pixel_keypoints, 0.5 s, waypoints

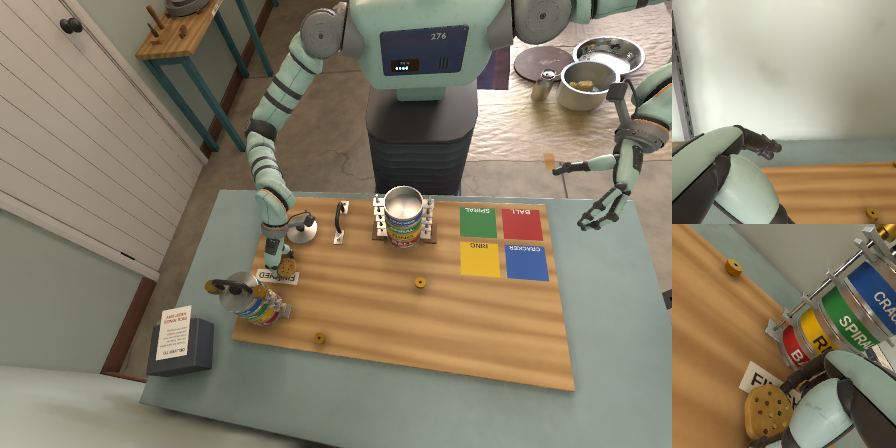R -134 112 844, 19 47 86, -42 83 -36, 35, tips 13 6 105, 13 70 106, 5 37 57. L 402 -46 552, -63 43 65, -4 -85 53, 81, tips 13 16 100, 17 -94 102, 3 -95 102. Base. Camera 775, -19 -47 -86

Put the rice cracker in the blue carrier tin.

R435512432456535438449556443t500504500i500497500m500500500 L820399500719425500744495500t500501500i500499499m500500500 B500500500
